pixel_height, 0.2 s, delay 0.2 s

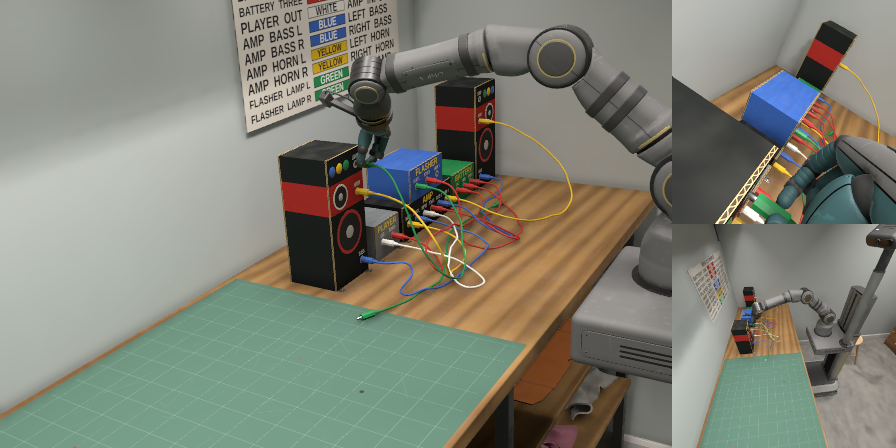R 24 441 1454, -31 95 9, 54 9 84, 2, tips 15 28 90, 15 48 92, 5 37 53. Base. Camera 664, -3 35 93, 100 7 0

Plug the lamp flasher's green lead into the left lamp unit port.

R360166222512502518498t502516491i503486491m500500500 B500500500
